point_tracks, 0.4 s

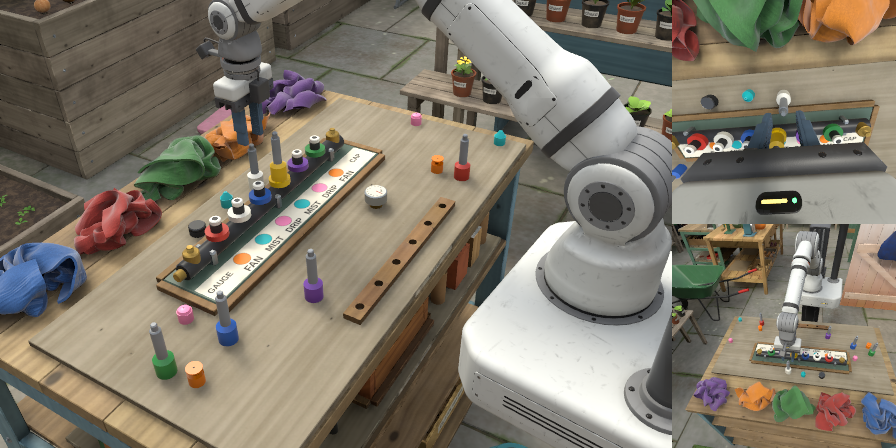R -159 -168 1258, 4 79 61, 52 -53 67, 34. Base. Camera 752, -4 -80 -61
0: (241.4, 72.2, 1.185)
1: (240.3, 138.8, 1.240)
2: (257.8, 126.0, 1.275)
base: (0.000, 0.000, 0.000)

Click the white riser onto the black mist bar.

0: (243.8, 93.1, 1.208)
1: (242.6, 157.5, 1.262)
2: (259.7, 144.5, 1.298)
